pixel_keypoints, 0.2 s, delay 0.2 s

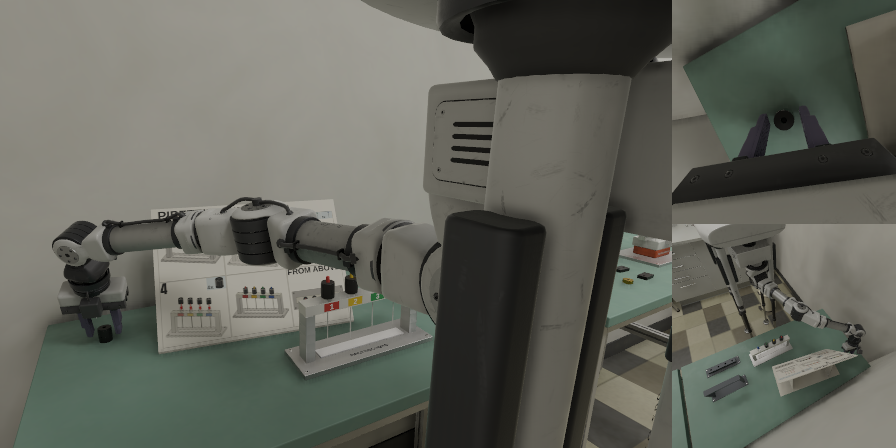R -487 220 856, -12 83 55, 96 -5 28, 42. Base. Camera 449, 1 -97 -24

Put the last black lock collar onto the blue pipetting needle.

R257591500260656504278652496
